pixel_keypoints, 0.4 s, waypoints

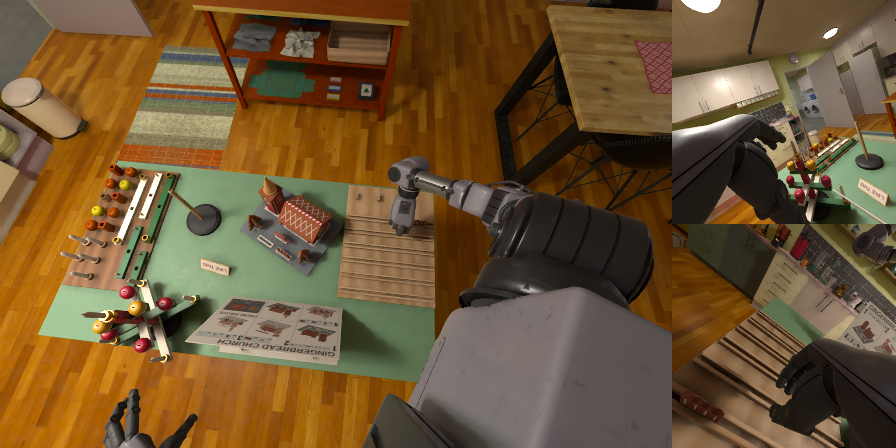R 232 4 984, -2 36 93, -15 92 -36, 21, tips 15 29 124, 22 65 125, 5 65 125, -11 40 66, -27 38 59. L -324 346 517, -28 -17 95, 79 53 32, 96, tips 15 12 123, 26 -105 124, 5 -106 125, -16 -106 122, -40 -102 103. Base. Head -59 69. Camera 1001, 0 -36 -93

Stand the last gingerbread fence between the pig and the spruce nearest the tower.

R572480500564491502563510498t500500500i500500500m500500500r500500500l500500500 L299867498355790499293761498 B471475517 E500500
